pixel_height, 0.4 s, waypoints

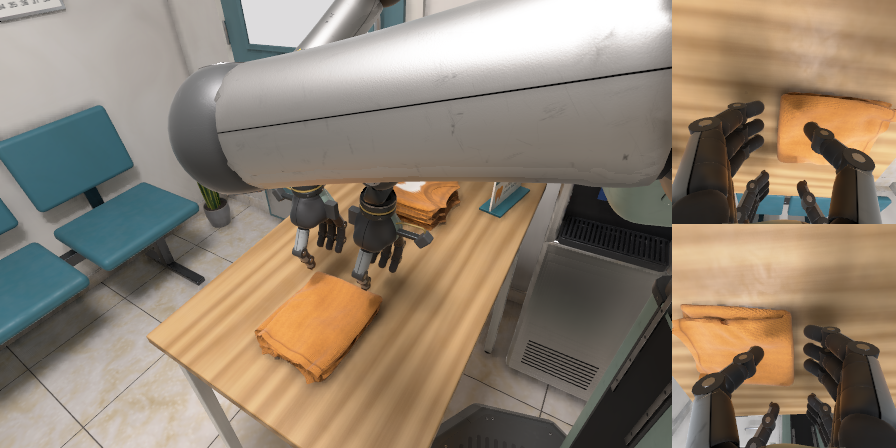R -76 520 587, 4 100 -4, 55 1 83, 45, tips 0 -33 145, 23 31 146, 0 30 147, -23 31 147. L 29 522 525, -5 100 4, -56 0 -83, 46, tips 0 32 145, 23 -31 146, 0 -31 147, -23 -31 146. Base. Camera 618, -5 61 79, 100 8 0

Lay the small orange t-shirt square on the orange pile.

R326276028491500504501t500500500i500500500m500500500r500500500 L370295027491500504499t500500500i500500500m500500500r500500500 B500500500
